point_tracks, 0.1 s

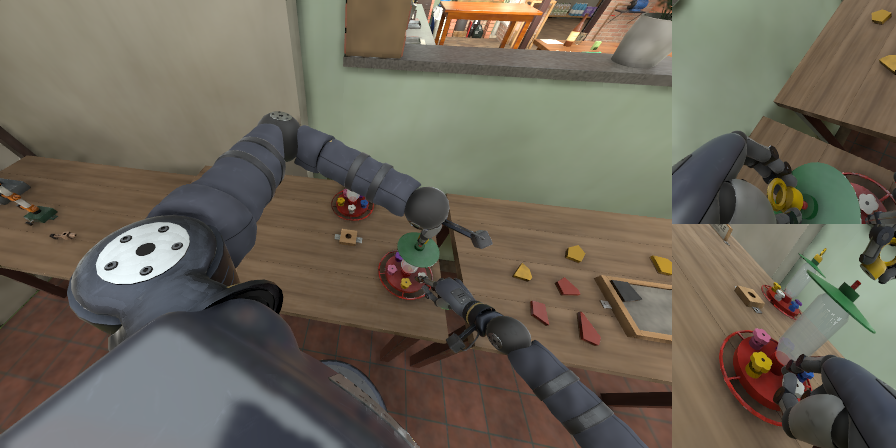R 284 219 669, -9 40 91, -33 -87 35, 0, tips 33 78 94, 29 110 122, 5 40 64, -10 38 58, -22 37 54. L 232 36 588, 0 62 79, -62 62 -48, 18, tips 14 -31 124, 23 -63 125, 6 -64 125, -10 -42 56, -22 -42 51. Base. Head 41 52. Camera 1506, 0 -62 -79
0: (453.2, 291.1, 0.560)
1: (431.8, 299.5, 0.665)
2: (428.5, 292.9, 0.672)
3: (0.033, 0.078, 0.094)
4: (0.029, 0.110, 0.122)
5: (0.005, 0.040, 0.064)
6: (-0.010, 0.038, 0.058)
7: (-0.022, 0.037, 0.054)
10: (440.6, 205.5, 0.493)
11: (420.5, 241.3, 0.578)
12: (426.6, 232.0, 0.597)
13: (0.014, -0.031, 0.124)
14: (0.023, -0.063, 0.125)
15: (0.006, -0.064, 0.125)
16: (-0.010, -0.042, 0.056)
17: (-0.022, -0.042, 0.051)
base: (0.000, 0.000, 0.000)
head: (0.719, 0.906)

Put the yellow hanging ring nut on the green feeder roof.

0: (452.7, 291.9, 0.561)
1: (431.4, 300.1, 0.667)
2: (428.2, 293.5, 0.674)
4: (0.029, 0.109, 0.121)
7: (-0.022, 0.037, 0.055)
10: (440.5, 205.8, 0.494)
11: (421.6, 239.5, 0.583)
12: (425.4, 234.0, 0.594)
13: (0.015, -0.045, 0.119)
14: (0.022, -0.057, 0.123)
15: (0.006, -0.057, 0.122)
17: (-0.022, -0.041, 0.051)
head: (0.717, 0.906)
